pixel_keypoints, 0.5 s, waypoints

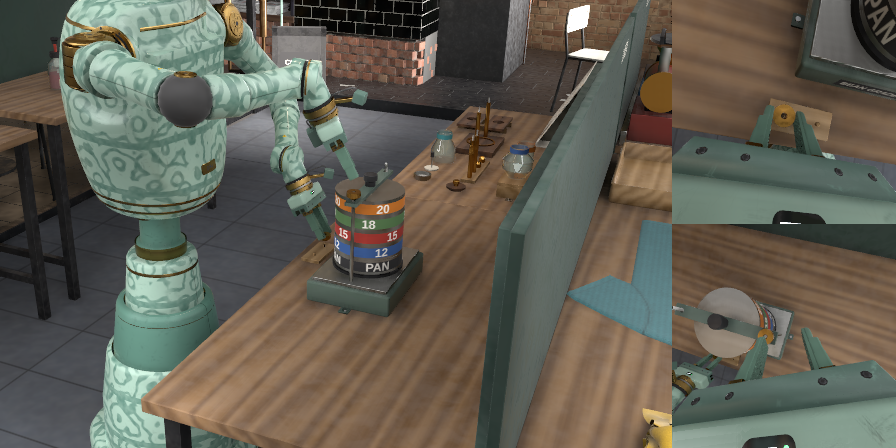R 29 -114 1652, 43 81 40, 10 40 -91, 48. L -32 21 2073, 44 88 17, -39 36 -85, 29. Base. Camera 888, 2 -92 -39

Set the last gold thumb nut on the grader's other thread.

R488341500 L495360442513430444519422441
